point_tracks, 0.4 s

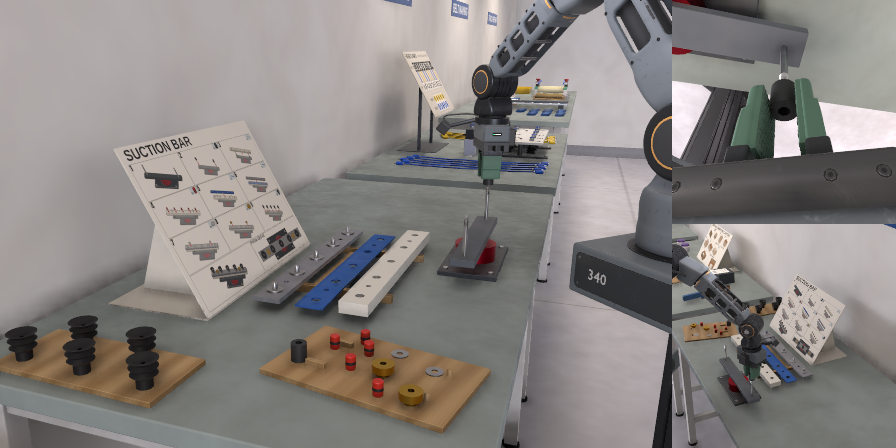R 325 -110 1364, 0 96 27, -1 -27 96, 20. Base. Camera 416, 0 -96 -27
0: (491.5, 114.2, 1.332)
1: (490.1, 172.9, 1.345)
2: (485.5, 169.3, 1.384)
base: (0.000, 0.000, 0.000)

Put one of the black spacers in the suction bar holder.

0: (491.2, 118.9, 1.335)
1: (488.6, 176.6, 1.358)
2: (486.4, 174.7, 1.377)
base: (0.000, 0.000, 0.001)
